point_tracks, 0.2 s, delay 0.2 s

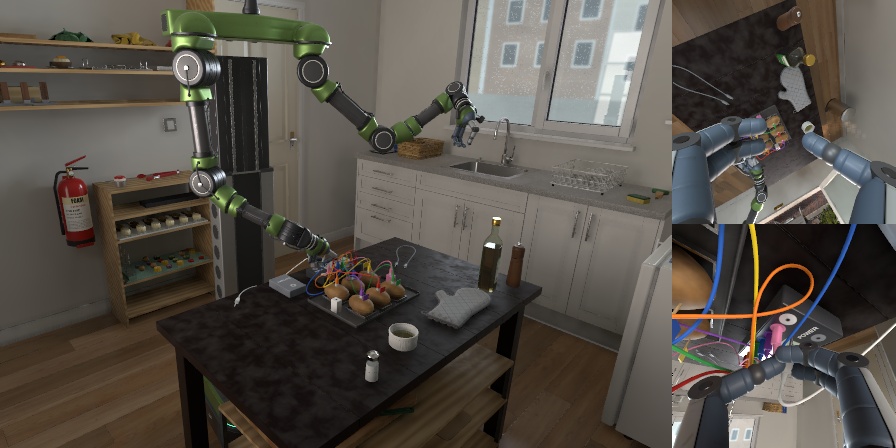R -45 150 1744, 20 56 81, -98 6 21, 0, tips 0 -7 129, 12 1 128, -12 13 131. L 493 -297 1710, -4 100 -4, 30 -3 -96, 34, tips 0 27 129, 12 -25 131, -12 -25 131. Base. Camera 1549, 2 -95 -32
0: (316.0, 245.8, 1.647)
1: (325.8, 261.5, 1.742)
2: (320.8, 261.7, 1.746)
3: (0.000, -0.007, 0.129)
4: (0.012, 0.001, 0.128)
5: (-0.012, 0.013, 0.131)
10: (465.1, 114.1, 1.715)
11: (468.4, 143.9, 1.684)
12: (460.3, 146.6, 1.736)
13: (0.000, 0.027, 0.129)
14: (0.012, -0.025, 0.131)
15: (-0.012, -0.025, 0.131)
base: (0.000, 0.000, 0.000)

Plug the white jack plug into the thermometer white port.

0: (315.8, 248.4, 1.645)
1: (325.6, 264.1, 1.740)
2: (320.6, 264.3, 1.744)
3: (0.000, -0.002, 0.127)
4: (0.012, 0.000, 0.127)
5: (-0.012, -0.003, 0.121)
10: (465.1, 114.1, 1.715)
11: (468.5, 143.9, 1.684)
12: (460.3, 146.6, 1.736)
13: (0.000, 0.026, 0.129)
14: (0.012, -0.024, 0.130)
